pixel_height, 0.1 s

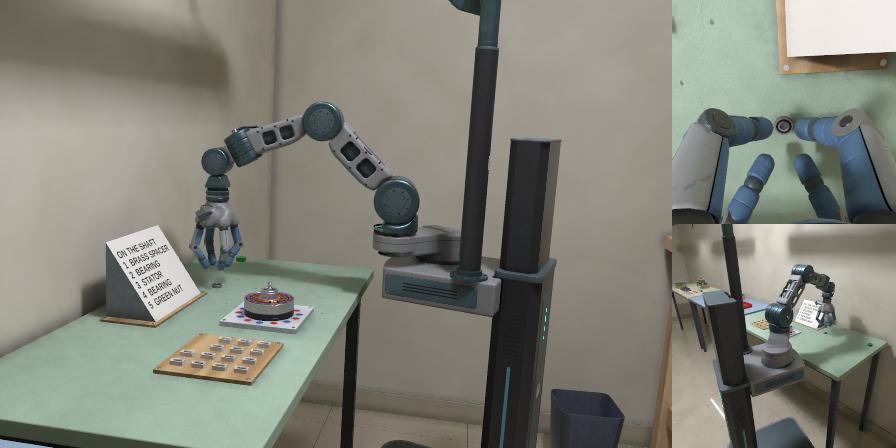R -294 386 1640, 0 100 0, -51 0 86, 37, tips 0 -28 158, 28 0 157, 0 28 158, -28 0 157. Base. Camera 456, 1 16 99, 100 -5 0

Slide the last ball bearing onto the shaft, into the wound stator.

R215267052501500501501i500500500m500500500r500500500 B500500500
